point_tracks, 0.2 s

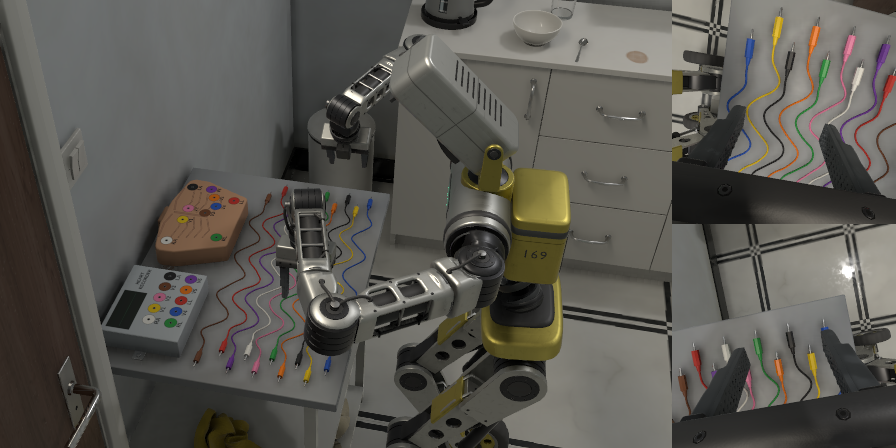R 30 -154 2177, 7 45 89, 98 13 -14, 68. L -62 141 1828, -4 85 52, -98 -14 16, 70. Base. Camera 1436, 1 -76 -65
0: (344.6, 132.1, 2.070)
1: (329.4, 156.7, 2.183)
2: (365.4, 161.1, 2.171)
10: (305.4, 243.0, 1.766)
11: (282.3, 289.7, 1.835)
12: (325.8, 296.6, 1.821)
base: (0.000, 0.000, 0.000)

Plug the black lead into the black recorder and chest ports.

0: (343.8, 143.3, 2.077)
1: (335.9, 163.8, 2.193)
2: (358.7, 166.6, 2.185)
10: (305.1, 250.6, 1.775)
11: (288.5, 302.6, 1.827)
12: (314.8, 306.8, 1.818)
